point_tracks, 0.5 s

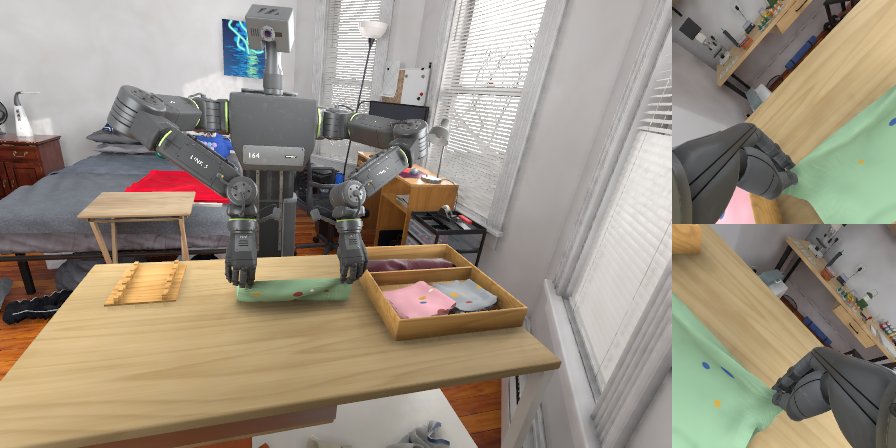R -202 133 763, -17 84 52, 23 54 -81, 0, tips 14 36 103, 19 45 106, 3 40 105, -10 38 102, -23 40 92. L 20 133 818, -9 84 54, -22 -55 81, 0, tips 13 -32 104, 18 -43 106, 3 -43 106, -11 -38 102, -23 -40 92. Base. Camera 499, 8 -93 -37
0: (248.1, 238.3, 0.701)
1: (246.2, 278.3, 0.771)
2: (246.3, 284.4, 0.755)
3: (0.014, 0.036, 0.103)
4: (0.019, 0.045, 0.106)
5: (0.003, 0.040, 0.105)
6: (-0.010, 0.038, 0.102)
7: (-0.023, 0.040, 0.092)
10: (349.1, 237.4, 0.753)
11: (342.4, 274.7, 0.826)
12: (344.4, 280.2, 0.810)
13: (0.013, -0.032, 0.104)
14: (0.018, -0.043, 0.106)
15: (0.003, -0.043, 0.106)
16: (-0.011, -0.038, 0.102)
17: (-0.023, -0.040, 0.092)
base: (0.000, 0.000, 0.000)

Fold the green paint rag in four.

0: (248.0, 244.4, 0.695)
1: (246.1, 283.6, 0.767)
2: (246.3, 289.9, 0.751)
3: (0.019, 0.070, 0.079)
4: (0.014, 0.017, 0.091)
5: (0.005, 0.029, 0.099)
10: (350.1, 243.0, 0.747)
11: (343.1, 279.5, 0.821)
12: (345.1, 285.3, 0.805)
13: (0.019, -0.069, 0.080)
14: (0.015, -0.017, 0.091)
15: (0.004, -0.029, 0.098)
16: (-0.011, -0.039, 0.102)
17: (-0.023, -0.041, 0.092)
